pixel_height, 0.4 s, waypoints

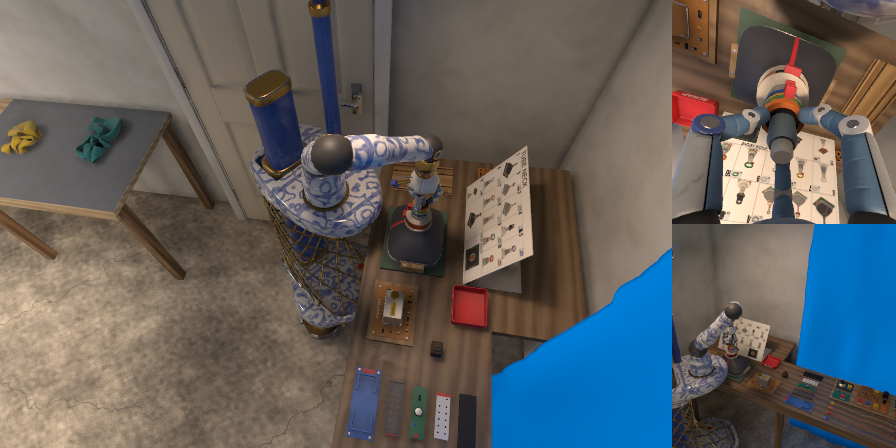R 183 1117 781, 1 100 0, 39 0 92, 36, tips 0 -26 144, 22 14 145, -24 12 145. Base. Camera 1366, -7 84 53, 100 8 0

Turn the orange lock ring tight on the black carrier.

R419201245500607501485t500509497i486491493m517492493 B500500500
